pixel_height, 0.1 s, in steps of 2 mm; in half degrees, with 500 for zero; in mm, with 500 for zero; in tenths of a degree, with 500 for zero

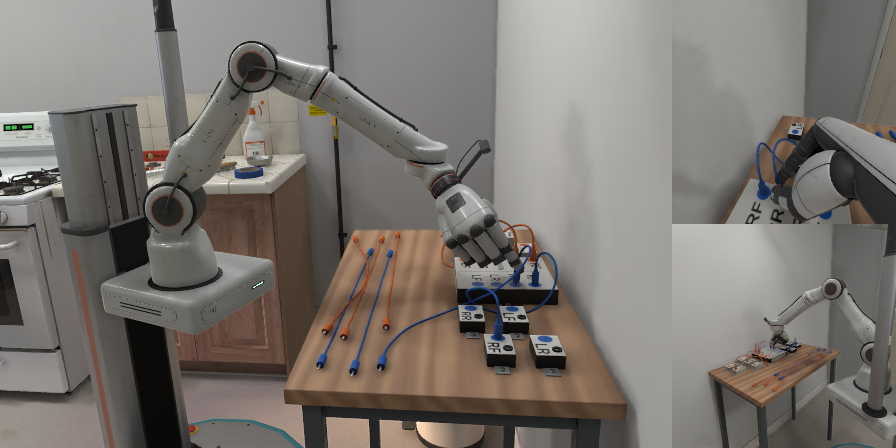R 331 406 1056, 59 80 -12, -17 -3 -99, 0, tips 21 53 177, 23 77 179, 9 62 94, -14 58 84, -30 58 75. Base. Camera 1347, -2 28 96, 100 6 0

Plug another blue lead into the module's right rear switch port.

R513262470t501508498i502491497m500500497r499501497l500501498 B500500500
